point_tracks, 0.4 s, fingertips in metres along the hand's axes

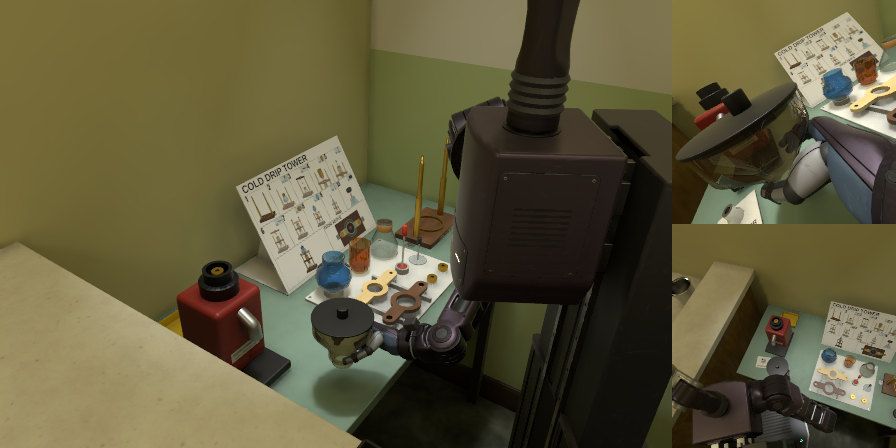R 14 244 1084, -89 45 -7, -29 -45 84, 49, tips 13 9 105, 19 70 105, 5 70 105, -9 36 47, -18 35 42. Base. Camera 860, 0 -87 -50
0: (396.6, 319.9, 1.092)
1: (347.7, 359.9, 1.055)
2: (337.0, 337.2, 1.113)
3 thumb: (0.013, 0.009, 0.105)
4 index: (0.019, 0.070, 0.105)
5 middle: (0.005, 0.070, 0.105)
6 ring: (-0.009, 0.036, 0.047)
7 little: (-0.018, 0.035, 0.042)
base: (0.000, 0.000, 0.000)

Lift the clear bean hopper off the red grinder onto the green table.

0: (401.2, 346.5, 1.119)
1: (351.5, 382.7, 1.091)
2: (344.0, 364.2, 1.138)
3 thumb: (0.016, 0.041, 0.097)
4 index: (0.018, 0.055, 0.103)
5 middle: (0.004, 0.054, 0.101)
7 little: (-0.018, 0.035, 0.043)
